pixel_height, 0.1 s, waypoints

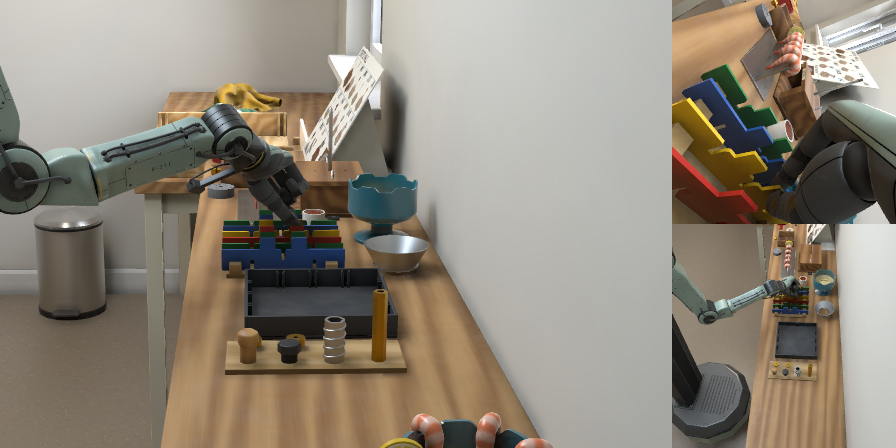R -65 526 1894, 53 84 13, 0 -15 99, 0, tips 20 45 148, 23 63 150, 8 52 87, -14 48 77. Camera 591, 0 27 96, 100 -2 0

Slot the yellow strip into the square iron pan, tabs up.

R293213076500501501500t501512497i502489496m500500496r500500497
